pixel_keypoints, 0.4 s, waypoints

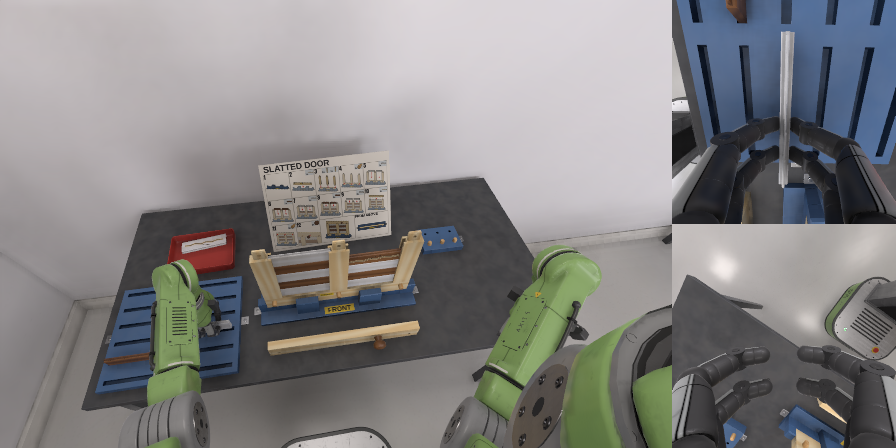R 417 244 724, 11 64 76, -72 58 -38, 25, tips 18 -20 131, 18 20 131, -18 20 130, -18 -20 131. L -346 279 869, -1 63 78, -13 -77 62, 4, tips 18 10 146, 18 -10 146, -18 -10 146, -18 10 146. Base. Head -9 52. Camera 1638, 0 -62 -78

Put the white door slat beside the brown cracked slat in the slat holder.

R698622500683648498675666502t500500499i500500500m500499500r500500500 L361624507376647504375654510t500486493i500521489m500522489r500479489 B500500500
